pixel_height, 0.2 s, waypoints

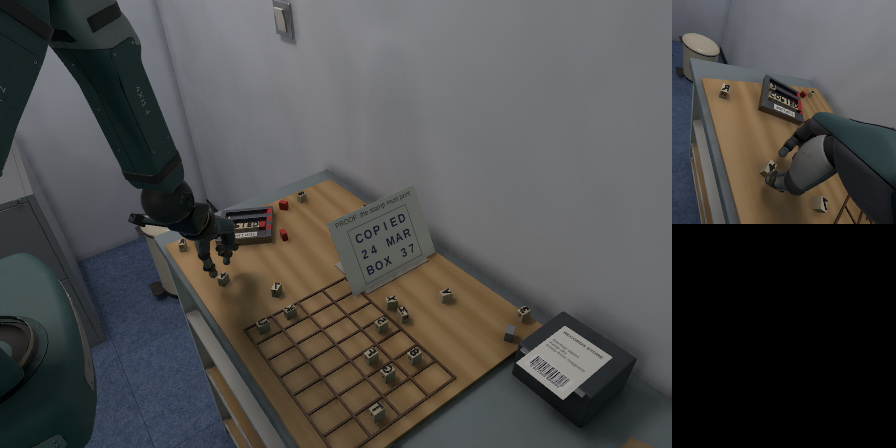R -264 595 716, -7 100 -6, 40 9 91, 15, tips 15 26 125, 15 68 125, 6 44 74. Base. Camera 655, -4 58 81, 100 6 0

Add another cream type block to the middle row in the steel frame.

R221267052499499500500t500500500i500499500m500500500 B500500500
